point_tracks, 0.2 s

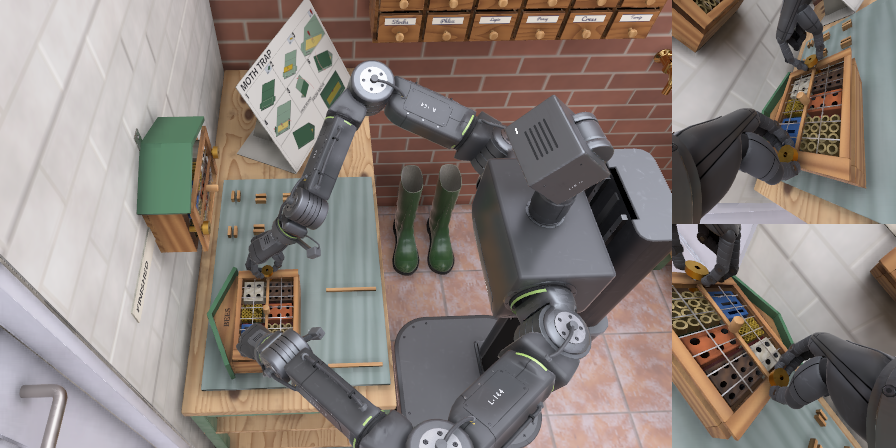R -152 103 1178, -3 57 82, -95 24 -20, 19, tips 12 23 104, 20 55 105, 5 55 105, -8 36 47, -18 35 42. L -146 256 1075, -2 56 83, 72 59 -38, 19, tips 14 -23 104, 20 -54 106, 5 -55 105, -8 -34 52, -17 -33 47. Base. Camera 1953, 1 -56 -83
0: (262.0, 239.8, 1.080)
1: (275.1, 266.9, 1.182)
2: (258.1, 271.4, 1.175)
3: (0.012, 0.023, 0.104)
4: (0.020, 0.055, 0.105)
5: (0.005, 0.055, 0.105)
6: (-0.008, 0.036, 0.047)
7: (-0.018, 0.035, 0.042)
10: (257.2, 325.5, 0.975)
11: (269.7, 355.7, 1.067)
12: (257.0, 342.7, 1.082)
13: (0.014, -0.023, 0.104)
14: (0.020, -0.054, 0.106)
15: (0.005, -0.055, 0.105)
16: (-0.008, -0.034, 0.052)
17: (-0.017, -0.033, 0.047)
base: (0.000, 0.000, 0.000)

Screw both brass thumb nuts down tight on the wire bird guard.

0: (261.8, 240.7, 1.078)
1: (271.2, 270.5, 1.176)
2: (261.0, 268.0, 1.179)
3: (0.014, 0.032, 0.102)
4: (0.018, 0.048, 0.103)
5: (0.005, 0.049, 0.103)
6: (-0.009, 0.036, 0.047)
7: (-0.018, 0.035, 0.043)
10: (255.7, 327.7, 0.972)
11: (263.8, 355.1, 1.067)
12: (261.7, 343.9, 1.079)
13: (0.013, -0.034, 0.101)
14: (0.019, -0.047, 0.104)
15: (0.006, -0.051, 0.104)
16: (-0.008, -0.034, 0.050)
17: (-0.017, -0.033, 0.045)
